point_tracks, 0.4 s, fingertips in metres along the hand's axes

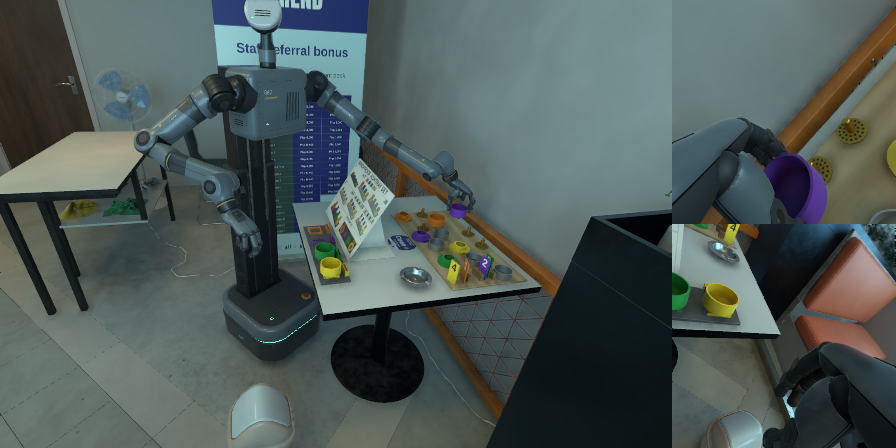R -281 81 1091, -7 88 47, 81 32 -49, 34, tips 17 22 123, 26 72 125, 6 72 124, -13 40 67. L 525 -68 1457, -5 88 48, -100 -5 -1, 64, tips 17 -6 124, 27 -87 125, 6 -87 125, -13 -42 57. Base. Camera 1484, 5 -88 -48
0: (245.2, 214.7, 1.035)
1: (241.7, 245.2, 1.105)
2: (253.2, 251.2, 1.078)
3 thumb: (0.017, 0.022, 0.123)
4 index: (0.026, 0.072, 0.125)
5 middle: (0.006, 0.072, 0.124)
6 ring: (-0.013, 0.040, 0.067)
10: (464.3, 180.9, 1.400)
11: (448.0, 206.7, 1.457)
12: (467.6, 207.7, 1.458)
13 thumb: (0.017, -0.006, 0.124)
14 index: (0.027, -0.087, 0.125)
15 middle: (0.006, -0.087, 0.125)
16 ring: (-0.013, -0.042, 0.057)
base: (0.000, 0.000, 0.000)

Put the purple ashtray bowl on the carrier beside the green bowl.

0: (245.2, 214.7, 1.035)
1: (241.7, 245.1, 1.105)
2: (253.3, 251.2, 1.078)
3 thumb: (0.017, 0.021, 0.123)
4 index: (0.026, 0.073, 0.125)
10: (465.6, 182.2, 1.305)
11: (449.8, 209.9, 1.362)
12: (467.2, 210.9, 1.362)
13 thumb: (0.019, -0.029, 0.122)
14 index: (0.026, -0.074, 0.124)
15 middle: (0.006, -0.077, 0.123)
